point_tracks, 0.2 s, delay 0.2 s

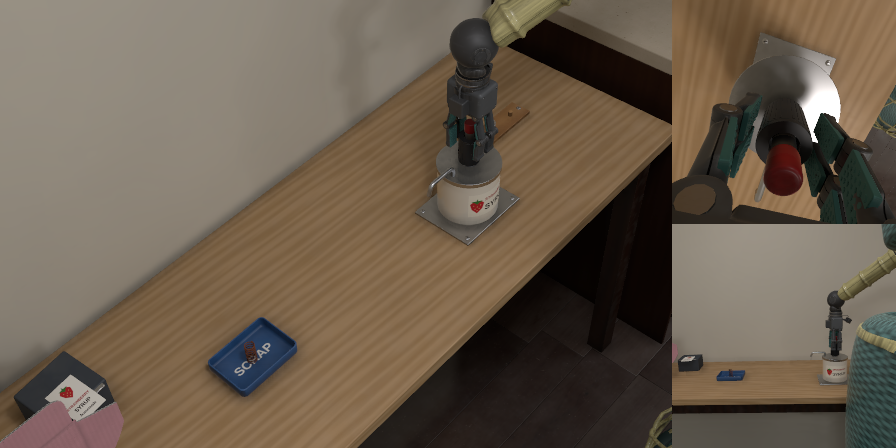R 258 -161 1931, 6 68 73, 73 47 -50, 52. Base. Camera 1502, -7 -68 -73
0: (471.0, 91.1, 1.843)
1: (454.0, 131.6, 1.949)
2: (483.9, 147.6, 1.913)
base: (0.000, 0.000, 0.000)

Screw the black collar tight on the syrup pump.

0: (470.5, 91.2, 1.843)
1: (451.9, 133.9, 1.945)
2: (485.9, 145.2, 1.917)
